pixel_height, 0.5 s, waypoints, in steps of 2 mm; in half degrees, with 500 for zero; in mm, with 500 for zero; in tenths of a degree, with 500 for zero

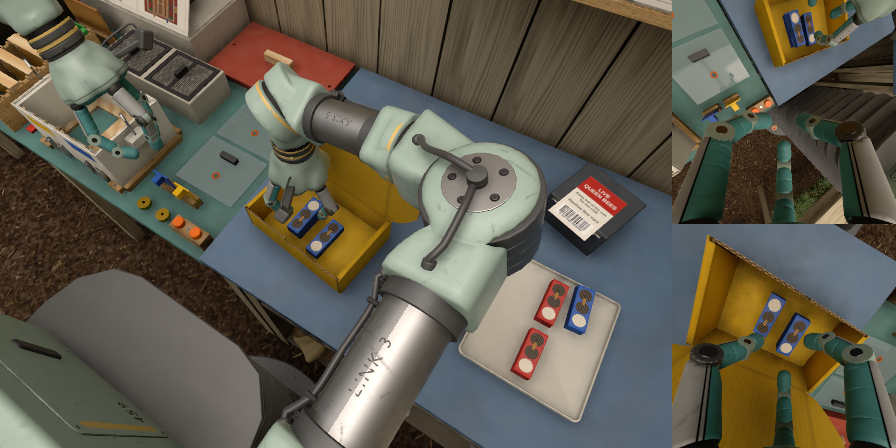R -81 612 367, 0 100 1, -76 0 65, 52, tips 0 -34 147, 29 17 146, -30 17 146. L -315 484 406, 33 90 -27, 80 -42 -42, 34, tips 0 25 147, 21 -12 147, -22 -13 147. Base. Camera 1524, -5 88 47, 100 5 0

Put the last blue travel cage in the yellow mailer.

R395268467499493500501t500500500i500500500m501500500 L145140520500500500501t500500500i501500500m500500499 B500500500
